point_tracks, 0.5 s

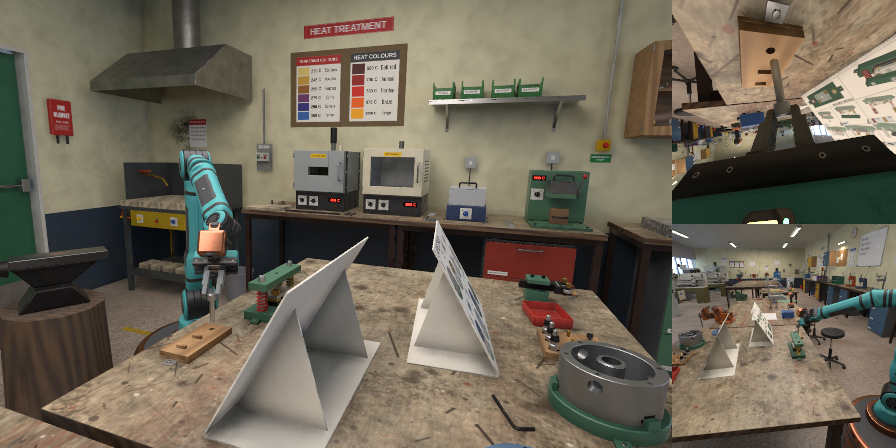R -309 170 951, 9 70 -70, 99 0 13, 21. Base. Camera 445, 2 -99 -17
0: (216.7, 254.5, 1.035)
1: (202.0, 291.5, 0.948)
2: (219.0, 291.2, 0.954)
base: (0.000, 0.000, 0.000)

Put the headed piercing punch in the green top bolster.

0: (234.9, 224.8, 1.097)
1: (235.5, 256.8, 1.014)
2: (243.4, 256.3, 1.021)
